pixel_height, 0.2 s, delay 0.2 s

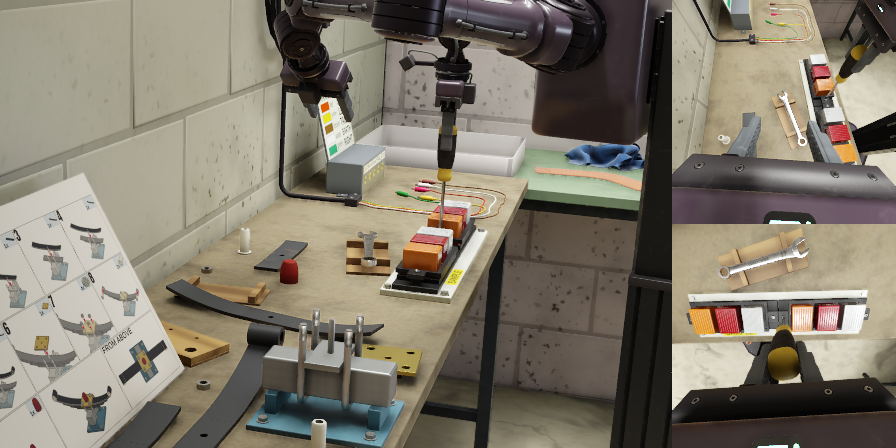R 228 376 2080, 0 100 1, 20 -1 98, 31. L 6 311 1971, 30 71 64, 91 1 -42, 58. Base. Camera 609, 1 25 97, 100 -5 0

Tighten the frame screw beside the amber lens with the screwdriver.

R446141233500403500494 L330111298 B500500500
